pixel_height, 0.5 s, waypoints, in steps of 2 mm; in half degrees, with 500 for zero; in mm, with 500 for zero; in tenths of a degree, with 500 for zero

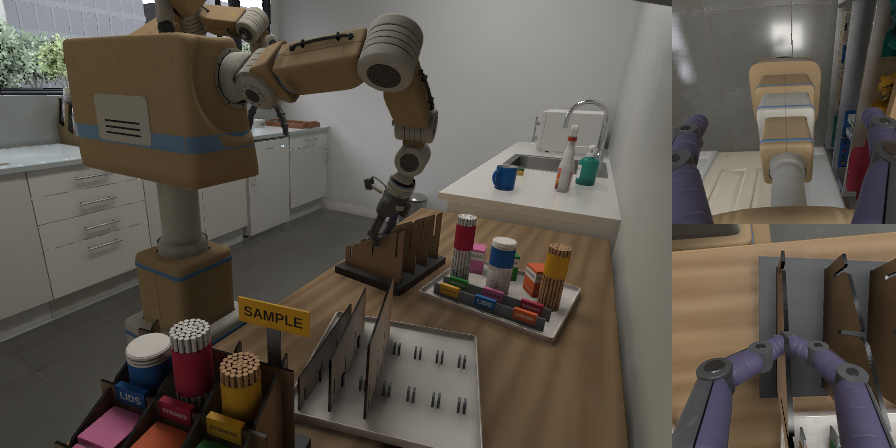R 110 358 932, -24 93 29, 65 -7 76, 0, tips 0 -5 145, 0 8 146. L -213 134 1304, 0 100 0, 85 0 -52, 126, tips 0 75 146, 0 -74 147. Base. Camera 1309, 1 32 95, 100 -3 0

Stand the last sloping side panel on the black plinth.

R376242473499500500500t500528481i500460470 L266128587500500500500 B500500500
